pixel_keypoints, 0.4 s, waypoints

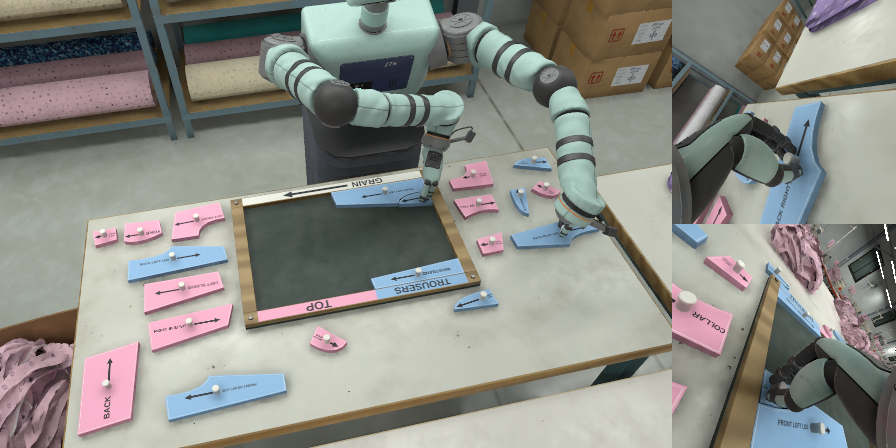R 216 -72 1324, -12 63 77, -23 74 -64, 8, tips 12 26 105, 19 42 106, 5 50 105. L 522 10 1260, 1 65 76, -36 71 -60, 13, tips 13 -26 105, 20 -51 106, 6 -52 106. Base. Camera 990, -1 -65 -76

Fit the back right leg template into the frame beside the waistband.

R594388488590432494587456481t501490500i501520500m500512500 L742451500724510503726500497t500497500i499505500m500509500 B500500500
